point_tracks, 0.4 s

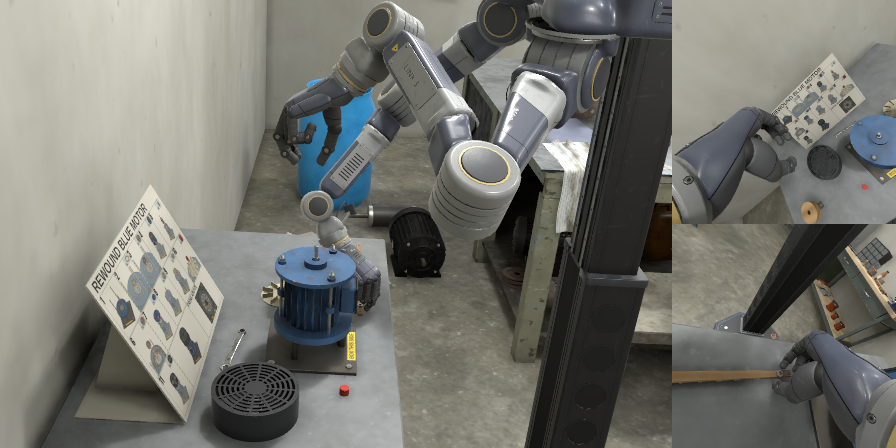R 53 173 1701, -6 90 43, 86 26 -44, 10, tips 15 29 124, 15 64 125, 6 44 75, -10 40 66, -21 39 59. L -43 -107 1216, -8 90 42, 98 15 -14, 26, tips 15 -27 124, 24 -67 125, 7 -67 125, -10 -40 66, -21 -39 59. Base. Camera 898, 5 -90 -43
0: (363.2, 253.6, 1.650)
1: (353.3, 300.2, 1.708)
2: (365.3, 304.3, 1.695)
3: (0.015, 0.029, 0.124)
4: (0.015, 0.064, 0.125)
5: (0.006, 0.044, 0.075)
6: (-0.010, 0.040, 0.066)
7: (-0.021, 0.039, 0.059)
10: (312.5, 79.1, 1.165)
11: (321.9, 156.6, 1.213)
12: (293.3, 152.6, 1.219)
13: (0.015, -0.027, 0.124)
14: (0.024, -0.067, 0.125)
15: (0.007, -0.067, 0.125)
16: (-0.010, -0.040, 0.066)
17: (-0.021, -0.039, 0.059)
base: (0.000, 0.000, 0.000)

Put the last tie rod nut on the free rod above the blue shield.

0: (363.2, 253.5, 1.650)
1: (354.9, 300.7, 1.706)
2: (363.6, 303.7, 1.697)
3: (0.015, 0.035, 0.124)
4: (0.015, 0.062, 0.125)
5: (0.006, 0.044, 0.074)
10: (312.4, 79.1, 1.166)
11: (321.9, 156.6, 1.213)
12: (293.1, 152.6, 1.219)
